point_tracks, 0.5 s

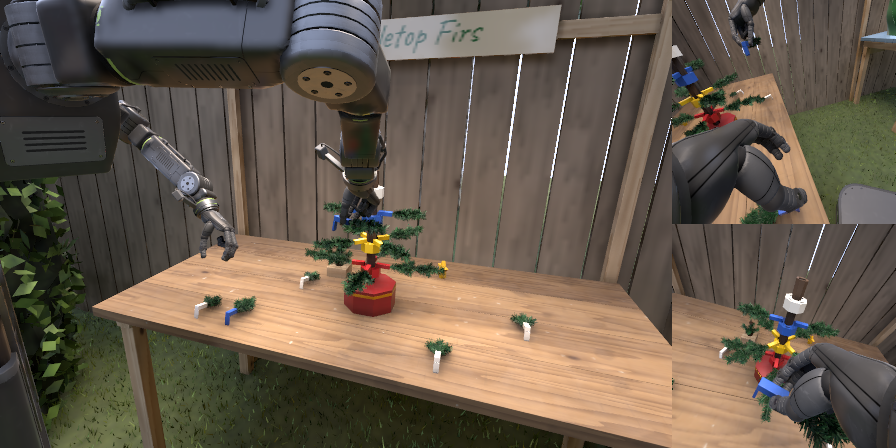R 22 -10 802, -38 83 42, 57 -15 81, 7, tips 13 30 104, 21 49 105, 5 50 105, -9 36 47, -18 35 43. L -304 78 920, -12 98 -18, -98 -9 18, 45, tips 13 -10 104, 20 -68 105, 5 -68 105, -8 -34 56, -18 -33 50. Base. Camera 541, 0 -96 -29
0: (367.8, 169.8, 0.752)
1: (341.6, 219.4, 0.791)
2: (348.4, 217.7, 0.813)
3: (0.013, 0.030, 0.104)
4: (0.021, 0.049, 0.105)
5: (0.005, 0.050, 0.105)
6: (-0.009, 0.036, 0.047)
7: (-0.018, 0.035, 0.043)
10: (222.3, 207.8, 0.942)
11: (202.0, 252.8, 0.926)
12: (225.8, 255.5, 0.914)
13: (0.013, -0.010, 0.104)
14: (0.020, -0.068, 0.105)
15: (0.005, -0.068, 0.105)
16: (-0.008, -0.034, 0.056)
17: (-0.018, -0.033, 0.050)
base: (0.000, 0.000, 0.000)

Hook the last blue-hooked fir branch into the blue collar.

0: (370.1, 151.0, 0.778)
1: (350.9, 199.2, 0.836)
2: (358.2, 198.8, 0.847)
3: (0.015, 0.044, 0.099)
4: (0.019, 0.043, 0.103)
5: (0.005, 0.042, 0.101)
10: (236.3, 229.7, 0.997)
11: (216.2, 272.0, 0.982)
12: (237.8, 275.4, 0.965)
16: (-0.008, -0.034, 0.055)
